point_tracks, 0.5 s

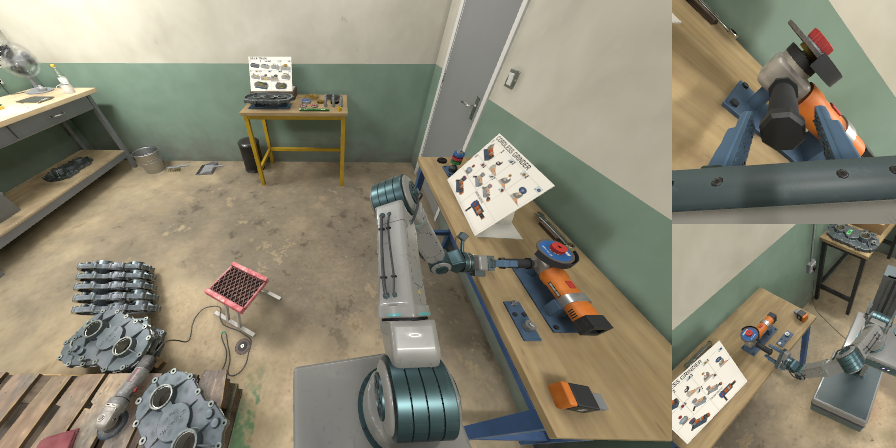R 568 132 764, 100 3 -1, -1 -13 -99, 56. Base. Camera 704, 0 -72 -70
0: (468.4, 261.2, 0.766)
1: (496.5, 262.0, 0.802)
2: (513.2, 262.9, 0.726)
base: (0.000, 0.000, 0.000)

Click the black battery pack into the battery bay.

0: (459.6, 254.8, 0.736)
1: (488.2, 256.6, 0.776)
2: (505.3, 257.7, 0.700)
